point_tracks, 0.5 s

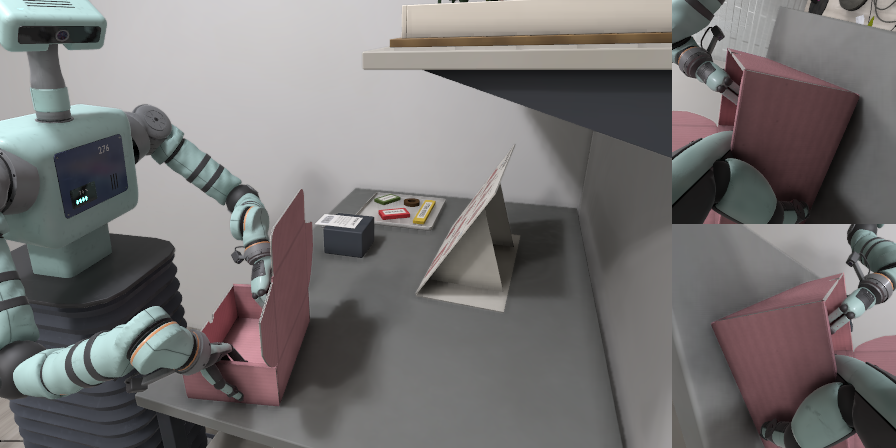R -157 275 794, 52 82 23, 17 -36 92, 4, tips 13 28 104, 17 45 105, 4 45 105. L -118 184 1005, 53 81 26, 14 -39 91, 9, tips 13 -26 104, 18 -47 106, 3 -46 106. Base. Camera 578, -3 -92 -39
0: (197.6, 332.9, 0.766)
1: (237.5, 393.5, 0.783)
2: (242.6, 383.6, 0.805)
3: (0.013, 0.028, 0.104)
4: (0.017, 0.045, 0.105)
5: (0.004, 0.045, 0.105)
10: (245.7, 266.0, 0.974)
11: (280.4, 306.9, 1.018)
12: (277.0, 314.5, 0.992)
13: (0.013, -0.026, 0.104)
14: (0.018, -0.047, 0.106)
15: (0.003, -0.046, 0.106)
base: (0.000, 0.000, 0.000)

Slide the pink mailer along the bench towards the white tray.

0: (195.3, 323.2, 0.772)
1: (235.4, 382.6, 0.791)
2: (239.8, 374.6, 0.809)
3: (0.017, 0.050, 0.095)
4: (0.017, 0.035, 0.101)
5: (0.004, 0.039, 0.102)
10: (246.6, 259.1, 0.984)
11: (280.8, 301.7, 1.021)
12: (278.1, 306.8, 1.003)
13: (0.015, -0.048, 0.096)
14: (0.017, -0.034, 0.100)
15: (0.004, -0.040, 0.102)
